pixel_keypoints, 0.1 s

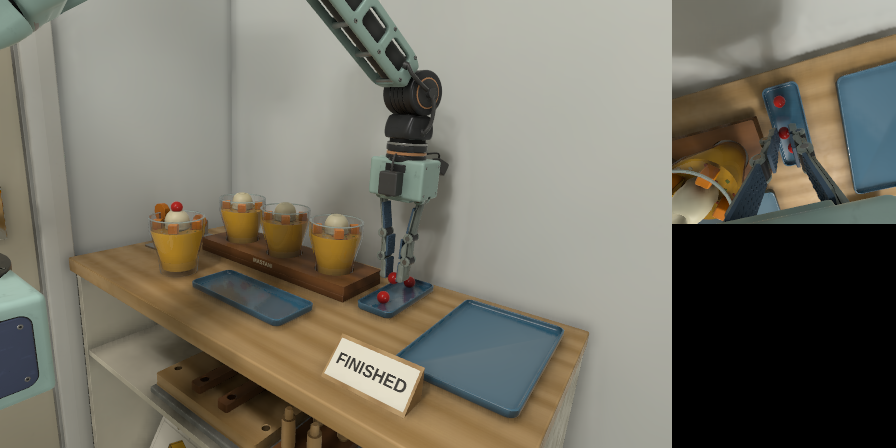R 100 72 722, -6 97 25, 79 20 -58, 18. Base. Camera 298, 6 -97 -25

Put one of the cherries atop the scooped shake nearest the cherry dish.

R564418488548522486566529490
